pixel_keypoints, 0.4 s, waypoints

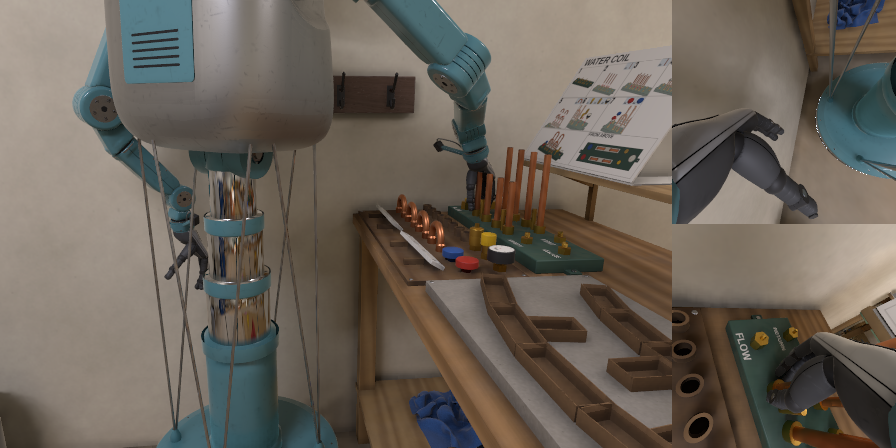R 376 -48 1259, -12 98 13, 79 1 61, 22, tips 15 27 125, 21 65 126, 4 65 125. L -398 149 1243, -27 94 -22, -44 -32 -84, 96, tips 15 12 123, 21 -106 124, 4 -106 125. Base. Camera 1078, 0 -97 -25

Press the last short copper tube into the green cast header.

R646404500635470502642471498t500502500i500501500m500501500 L365519500334575500365589500 B500500500
